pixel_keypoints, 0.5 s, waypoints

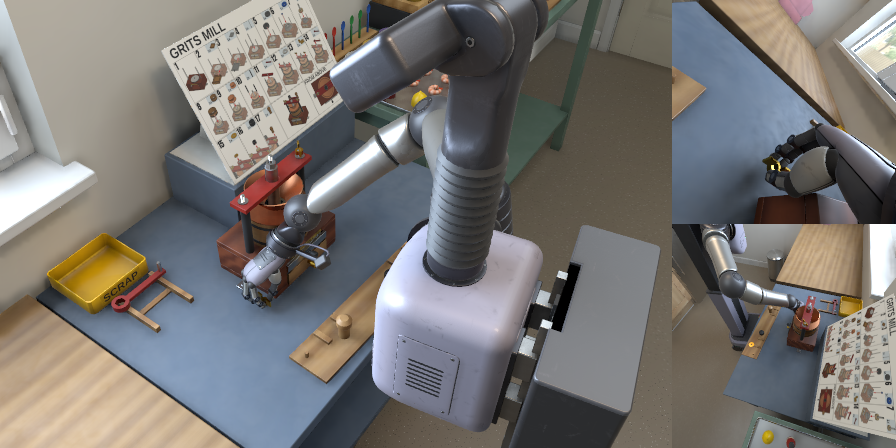R -140 147 1312, 0 72 69, -88 33 -35, 7, tips 12 27 104, 21 46 105, 5 47 105, -8 34 51. Base. Camera 1795, -1 -73 -69

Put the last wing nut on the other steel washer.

R423545498432606497423611499t503513496i498494498m500494497r500501497 B500500500
